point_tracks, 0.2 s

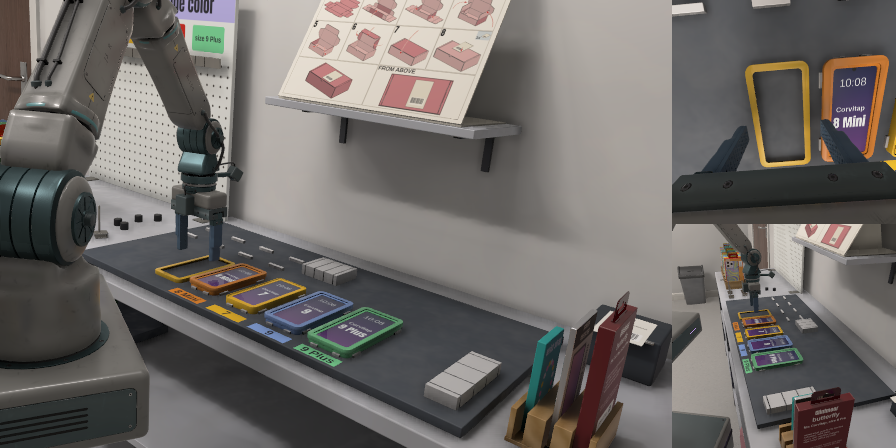R -273 49 1246, -7 96 26, 79 21 -57, 84. Base. Camera 1223, 9 -96 -26
0: (198.1, 188.4, 1.215)
1: (179.8, 241.7, 1.275)
2: (215.1, 254.1, 1.216)
base: (0.000, 0.000, 0.000)

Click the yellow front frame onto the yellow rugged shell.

0: (198.4, 189.2, 1.216)
1: (179.3, 241.8, 1.277)
2: (214.2, 255.1, 1.218)
